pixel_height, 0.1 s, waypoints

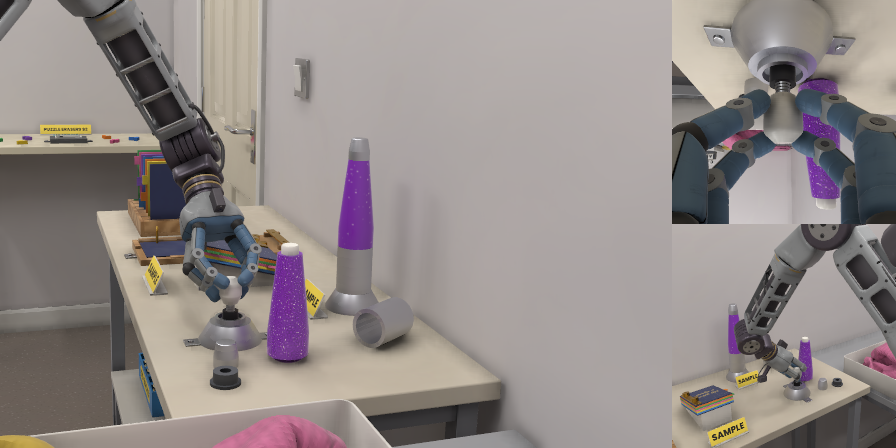R -140 356 1148, 33 69 -64, 88 1 47, 18, tips 19 -17 146, 18 17 146, -18 13 145, -18 -15 146. Camera 439, 1 22 98, 100 -4 0

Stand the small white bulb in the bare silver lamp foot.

R229284082521445521509t500495500i500504500m500506500r500494501
